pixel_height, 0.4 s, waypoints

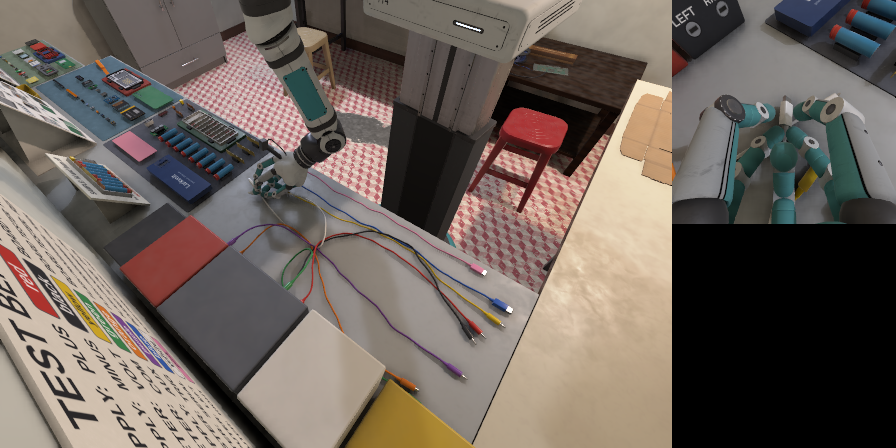R -220 646 601, -76 64 -12, 48 68 56, 24, tips 0 -29 146, 28 -9 147, 6 8 147, 12 -17 93, -7 -3 146. Base. Camera 669, -2 80 60, 100 3 0

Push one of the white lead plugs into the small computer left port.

R263188030500500500499t500500500i500500500m498498499r500500500l502501498 B500500500
